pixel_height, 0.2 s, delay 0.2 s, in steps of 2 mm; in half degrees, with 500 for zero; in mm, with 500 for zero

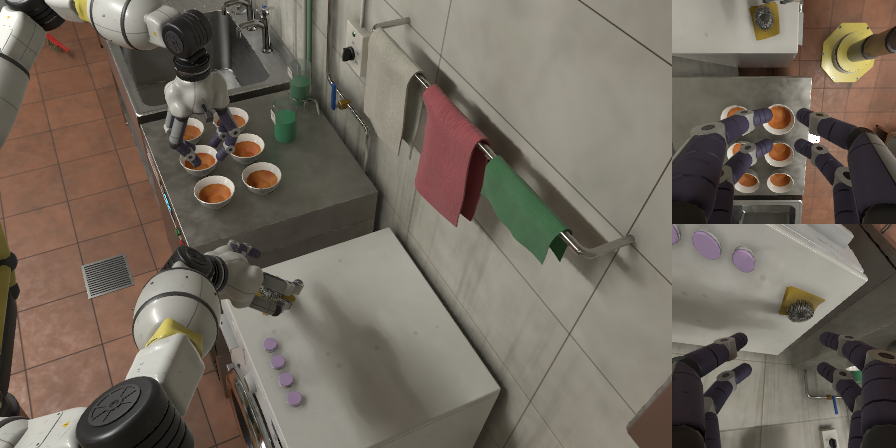R -120 1249 953, 44 73 53, -76 0 65, 119, tips 30 -73 234, 29 72 235, -29 72 235, -29 -72 234. L -302 1081 1244, 0 100 0, -92 0 -40, 38, tips 30 32 234, 29 -32 235, -29 -31 234, -29 32 235. Camera 2262, 3 74 68, 100 -4 0

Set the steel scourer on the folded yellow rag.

R265285541499500501501t500500500i500500500m500501500r500499500 L205149591500500500501t500500500i500500500m500500500r500500500
